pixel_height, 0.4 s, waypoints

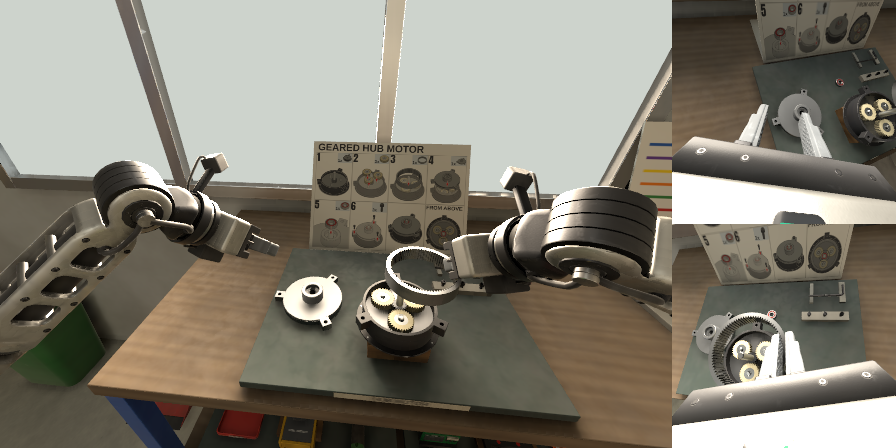R 187 264 325, -10 71 69, 99 0 15, 6. L -132 265 381, 39 70 59, 84 0 -55, 44. Base. Camera 440, 0 51 86, 100 0 0

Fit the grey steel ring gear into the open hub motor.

R434281141500499501494 L259243175 B500500500
